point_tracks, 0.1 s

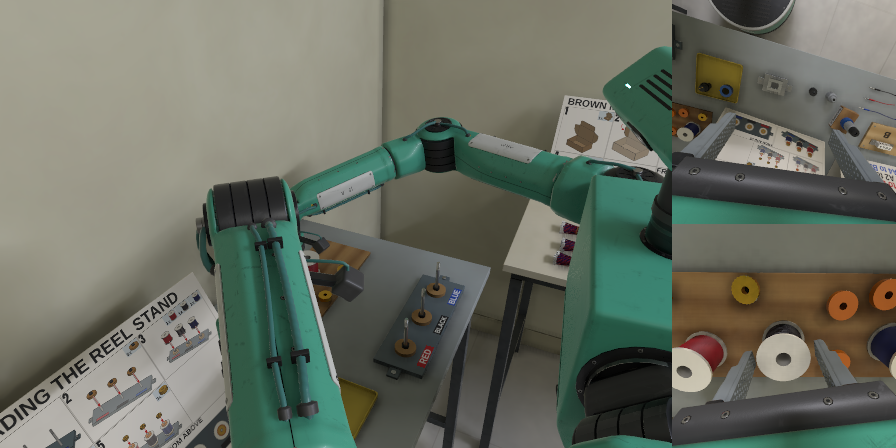R -106 143 1222, 3 84 55, -29 53 -80, 70. L -70 168 614, 4 83 55, -37 52 -77, 110. Base. Camera 1644, -3 -83 -55
0: (284.1, 242.8, 1.156)
1: (295.2, 274.0, 1.258)
2: (281.0, 298.7, 1.186)
10: (261.5, 289.9, 0.547)
11: (244.7, 416.0, 0.564)
12: (297.5, 331.8, 0.663)
base: (0.000, 0.000, 0.000)

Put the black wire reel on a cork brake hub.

0: (284.2, 242.8, 1.156)
1: (293.1, 277.7, 1.246)
2: (283.4, 294.5, 1.198)
10: (261.7, 289.7, 0.548)
11: (244.7, 415.8, 0.564)
12: (297.5, 331.7, 0.664)
